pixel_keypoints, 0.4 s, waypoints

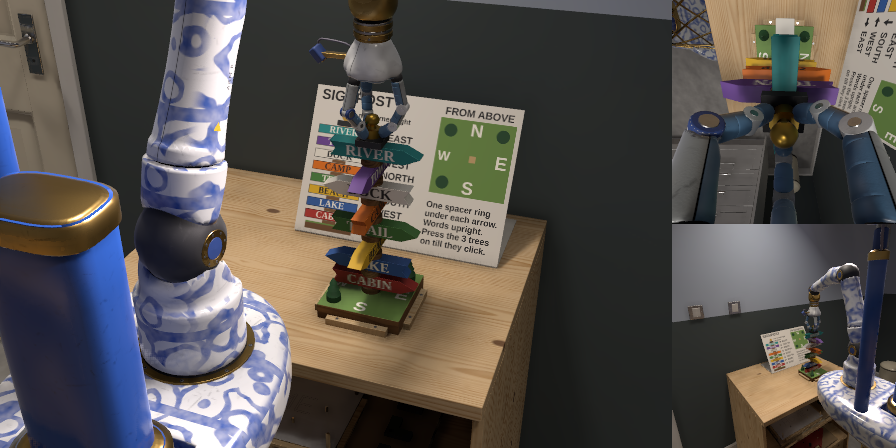R 58 -154 1365, 2 86 51, 76 -34 55, 20, tips 0 -19 145, 16 9 145, -16 9 145. Base. Camera 1666, -2 -86 -51

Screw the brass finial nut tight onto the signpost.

R536248501527356509542355492t500525485i469483476m530483477 B500500500
